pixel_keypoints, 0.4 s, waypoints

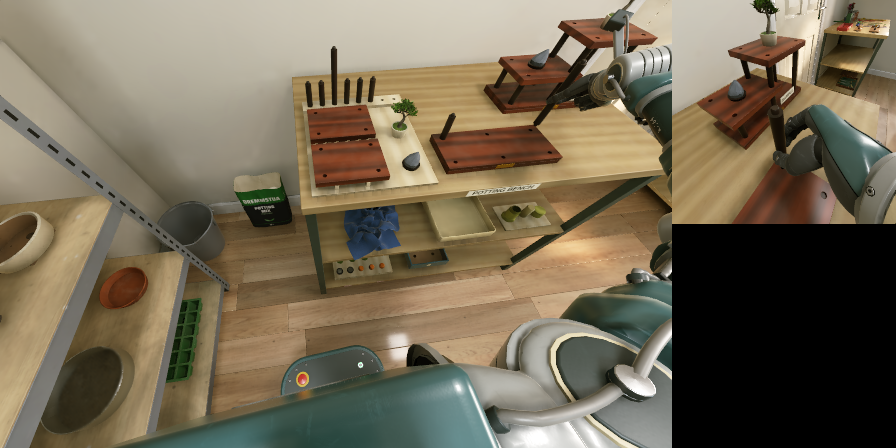R 575 -327 625, -23 -6 97, 91 -36 20, 12, tips 15 33 124, 24 59 126, 6 60 125, -10 42 56, -22 42 51. Base. Camera 1302, 0 -53 -85

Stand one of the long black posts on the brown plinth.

R773286532710322528715318524t501508498i499496499m500497499r500500500l501499500 B500500500
